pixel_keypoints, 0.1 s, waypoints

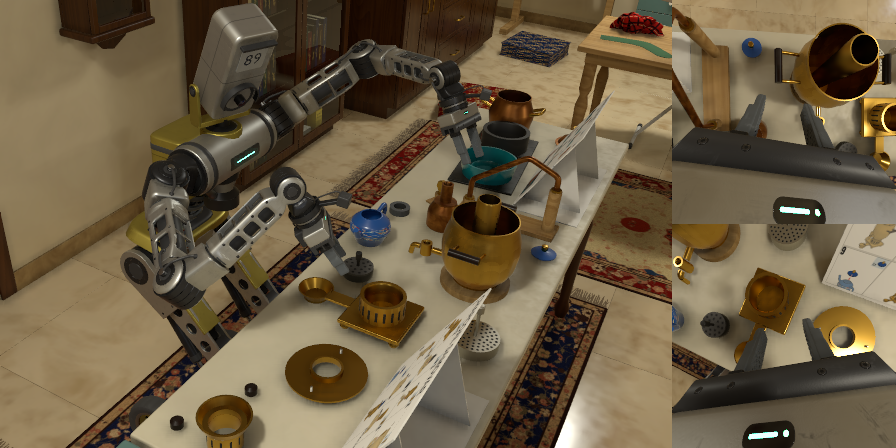R 10 75 1524, 49 72 50, 10 52 -85, 50. L 336 -168 1818, 35 92 16, -65 37 -66, 50. Base. Camera 1056, 5 -85 -52

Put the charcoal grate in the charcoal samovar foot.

R489476560505524562513549565 L638369495649444501658429504 B500500500
